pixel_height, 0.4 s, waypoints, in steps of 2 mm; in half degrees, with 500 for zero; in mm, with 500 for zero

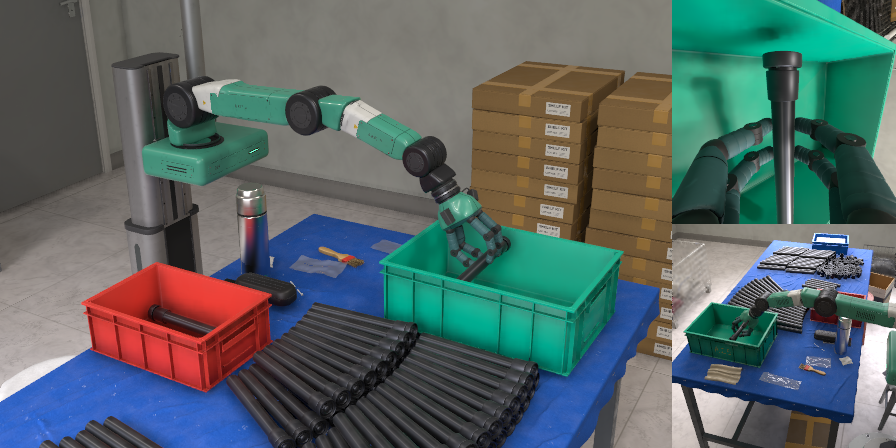R 299 771 1631, 50 81 -31, 66 -59 -46, 19, tips 19 -18 145, 18 17 145, -18 17 145, -18 -18 145. Camera 1642, -1 39 92, 100 3 0

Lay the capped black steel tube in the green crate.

R484272417500500500485t500520491i500471486m500471485r500530485
